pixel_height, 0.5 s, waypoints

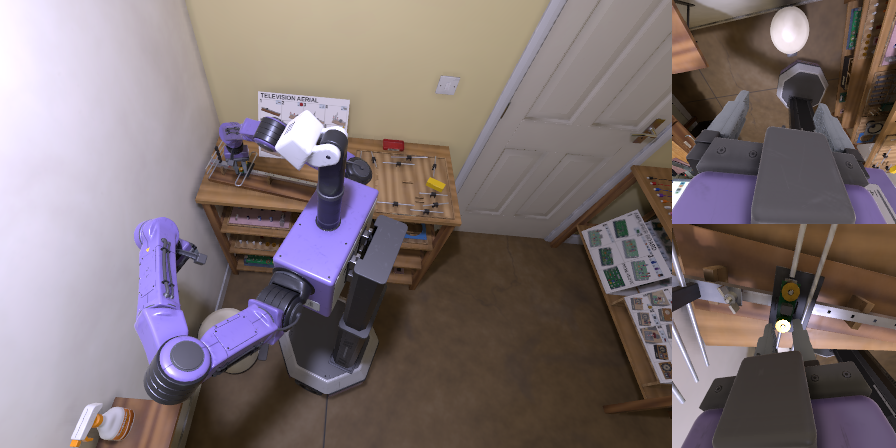R -354 1133 1028, 0 100 0, 99 0 16, 26. L -380 911 421, 0 100 0, 41 0 91, 94. Base. Camera 1233, 5 83 55, 100 -6 0

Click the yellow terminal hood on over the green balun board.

R245163135500497500500 L184272323 B500500500
